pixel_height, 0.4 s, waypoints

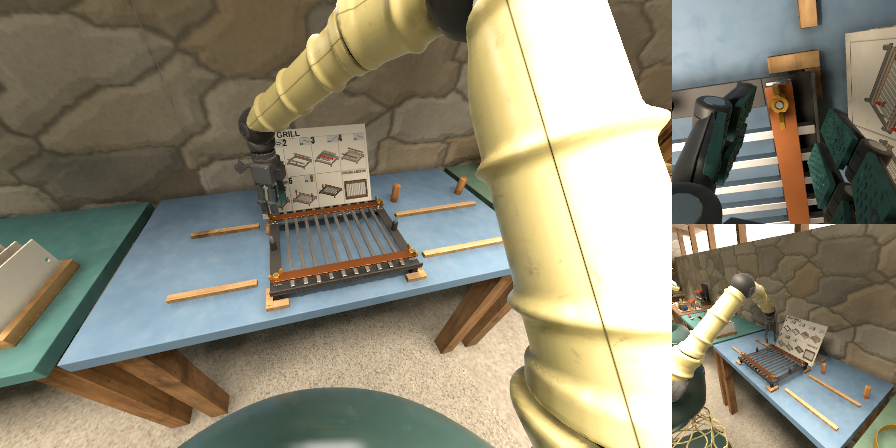R -191 405 571, 0 100 0, 21 0 98, 54. Base. Head 0 41. Camera 523, 0 65 76, 100 0 0

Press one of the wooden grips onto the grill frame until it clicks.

R320188131 B500500500 E499500
